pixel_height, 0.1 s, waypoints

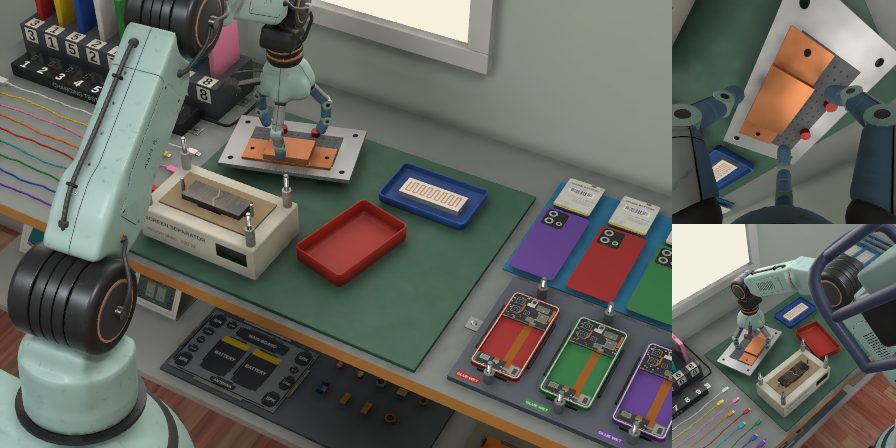R -100 1140 1522, 0 100 1, 23 -1 97, 93, tips 0 -54 146, 47 27 146, -47 27 146. Base. Camera 1222, -1 66 75, 100 2 0

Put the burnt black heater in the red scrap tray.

R274114141500500500494t500503500i497499500m502499500 B500500500
